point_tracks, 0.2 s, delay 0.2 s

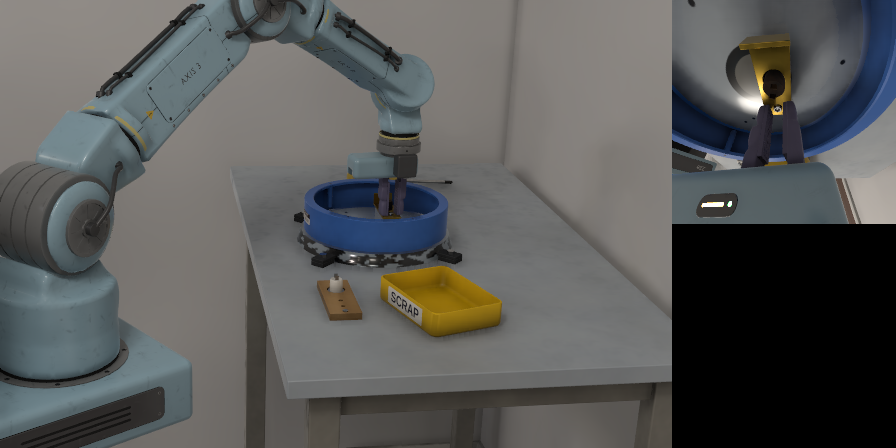R 94 -28 1774, -4 95 31, 95 -6 30, 13. Camera 609, 3 -95 -32
0: (398.4, 131.7, 1.736)
1: (384.2, 206.1, 1.769)
2: (403.9, 204.9, 1.779)

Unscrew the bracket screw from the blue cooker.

0: (397.8, 132.5, 1.731)
1: (384.4, 204.3, 1.778)
2: (402.4, 208.6, 1.760)
